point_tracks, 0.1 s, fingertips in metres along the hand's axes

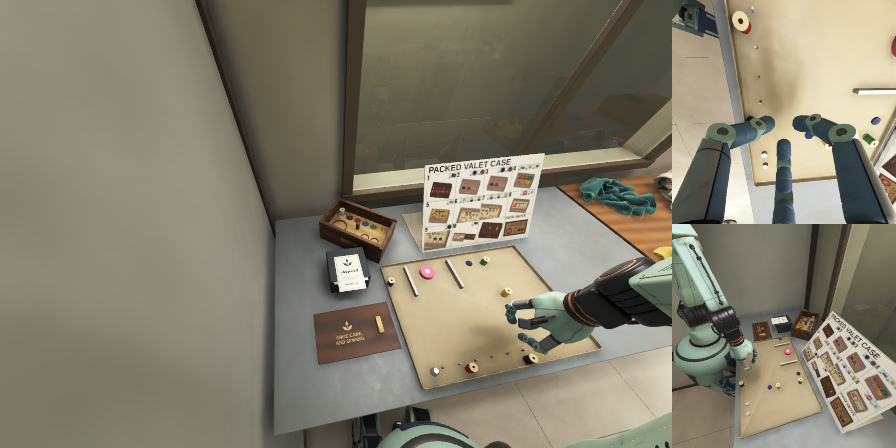R 440 242 527, -2 58 81, 33 -77 56, 25, tips 0 -21 146, 18 10 147, -18 10 147. Base. Camera 665, 0 -66 -75
0: (565.8, 313.1, 0.429)
1: (523.4, 336.1, 0.514)
2: (520.8, 316.5, 0.539)
3 thumb: (0.000, -0.021, 0.146)
4 index: (0.018, 0.010, 0.147)
5 middle: (-0.018, 0.010, 0.147)
base: (0.000, 0.000, 0.000)

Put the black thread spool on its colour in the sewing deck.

0: (591.8, 332.9, 0.416)
1: (543.2, 353.5, 0.500)
2: (542.1, 333.7, 0.525)
3 thumb: (0.000, -0.020, 0.146)
4 index: (0.018, 0.010, 0.146)
5 middle: (-0.018, 0.011, 0.147)
